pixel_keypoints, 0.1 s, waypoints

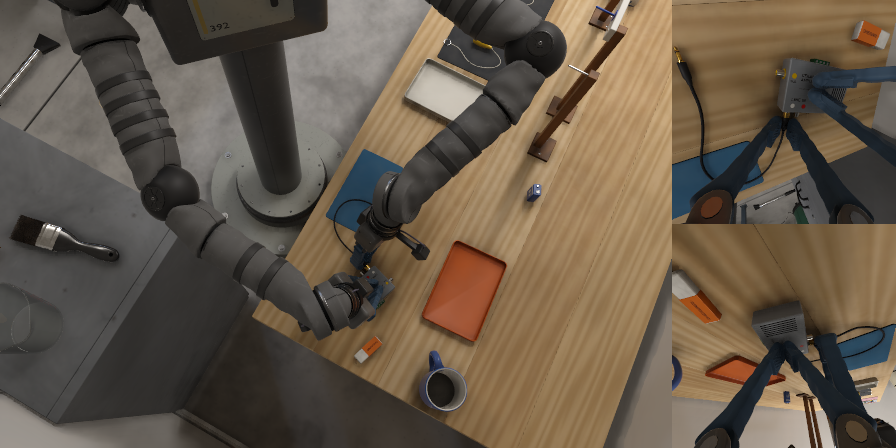R 77 136 1149, 40 -3 92, -61 -76 24, 0. L 54 75 1190, -23 49 84, -70 52 -49, 9. Camera 1182, 1 -30 -95

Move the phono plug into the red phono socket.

R514611515537603514531592514 L531502503512545505519538501
